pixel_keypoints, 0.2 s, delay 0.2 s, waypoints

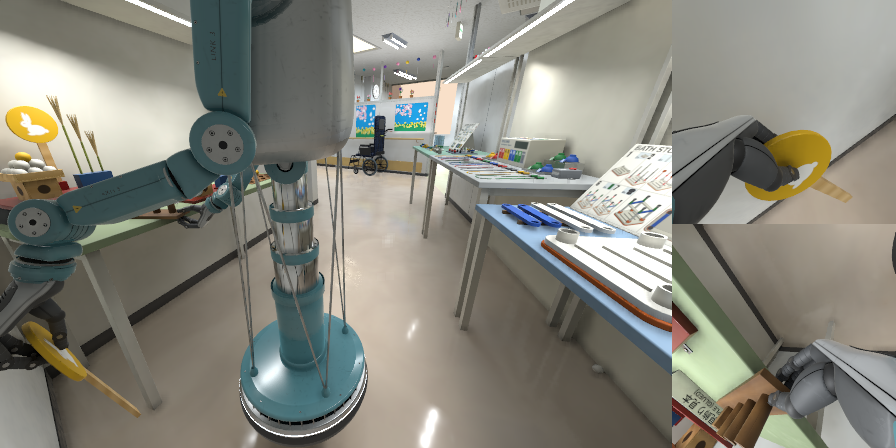R -581 -35 911, -99 -13 -1, -12 93 36, 6, tips 16 35 124, 24 56 125, 5 57 125. L -477 209 407, 10 85 51, 55 -48 68, 3, tips 16 -37 125, 22 -55 126, 4 -56 125. Base. Camera 1036, -1 -93 -37

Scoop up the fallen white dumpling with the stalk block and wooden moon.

R375474483343471490344476486t503530486i495478490m500489495 L158610499224678495209691504t503478491i498515493m500507497 B500500500
